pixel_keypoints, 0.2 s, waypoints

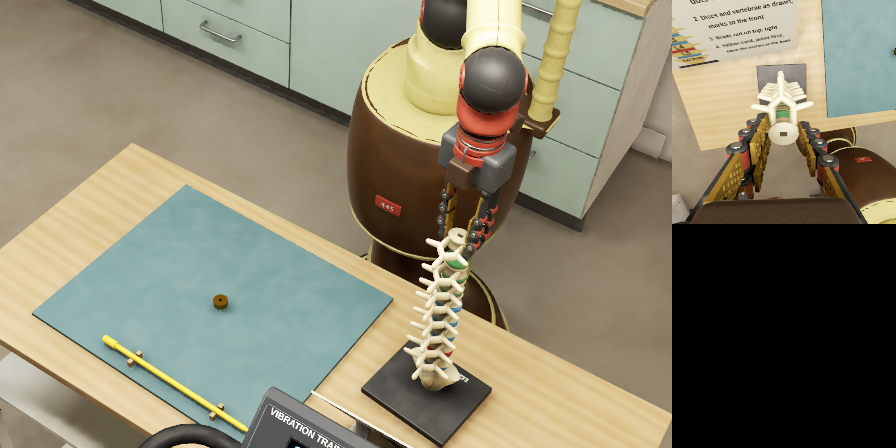R 180 13 1443, -6 69 72, -77 -49 41, 35. Base. Camera 1417, 5 -70 -72

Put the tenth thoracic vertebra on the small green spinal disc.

R635437510636539510607513509 B501500500
